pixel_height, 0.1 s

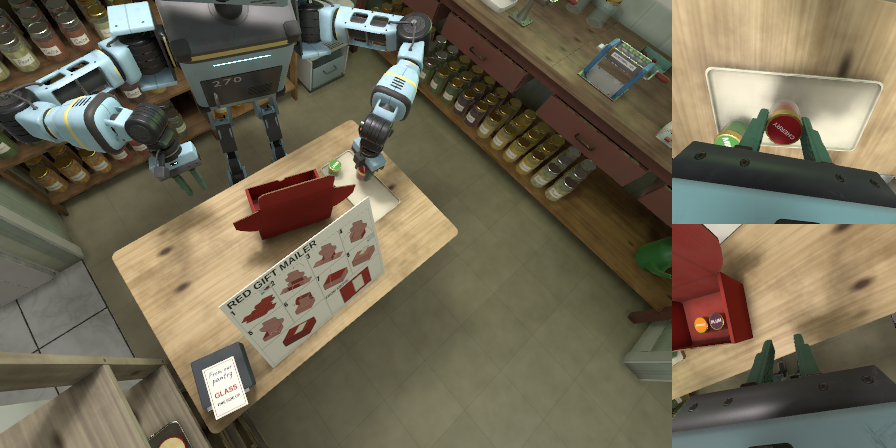R -304 803 445, 28 93 -24, -89 16 -43, 28. L 181 889 585, 0 100 0, 54 0 -84, 43. Base. Camera 950, 9 91 40, 99 -10 0

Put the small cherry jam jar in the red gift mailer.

R195187146500500500500 L363163109500501500495 B500500500
